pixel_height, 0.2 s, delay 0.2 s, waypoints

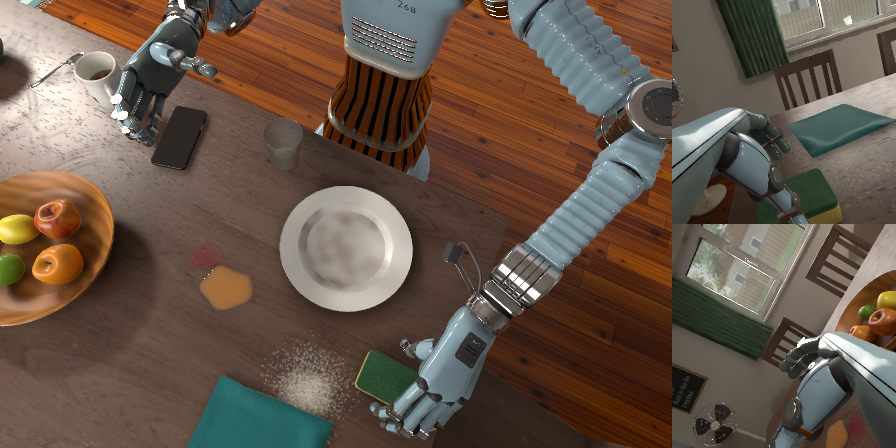R -213 451 383, 69 -16 -70, -69 14 -71, 108, tips 16 23 126, 25 155 127, 7 155 127, -11 156 122, -28 156 103. L 124 633 16, -41 91 4, 45 16 88, 92, tips 16 -34 127, 25 -143 128, 6 -143 128, -11 -144 122, -28 -147 106. Camera 699, 5 92 39, 100 -5 0

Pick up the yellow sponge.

R172098247500500500500 L390378032505499499492t500497501i500506500m500504500r500506500l500507500
